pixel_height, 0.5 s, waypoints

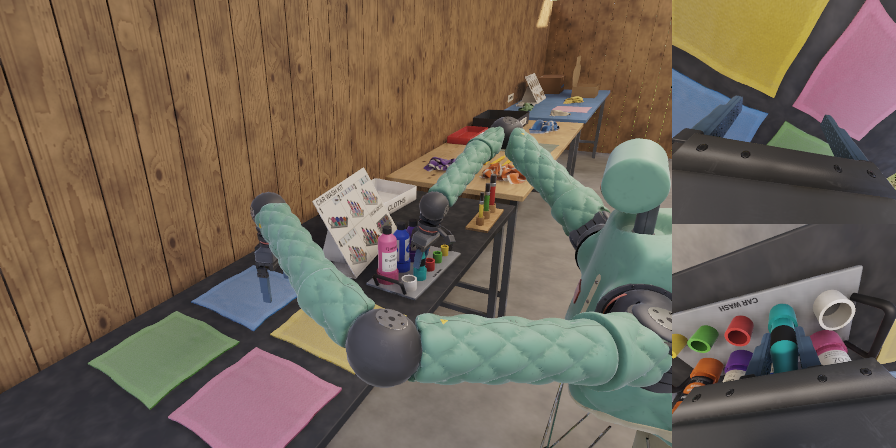R 239 702 1300, -17 98 12, -60 0 -80, 31. L -180 590 1000, 0 100 0, -32 0 -95, 110. Base. Camera 774, -2 39 92, 100 5 0

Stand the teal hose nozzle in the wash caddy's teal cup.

R419262065500500500494 L277284183500500500500 B500500500
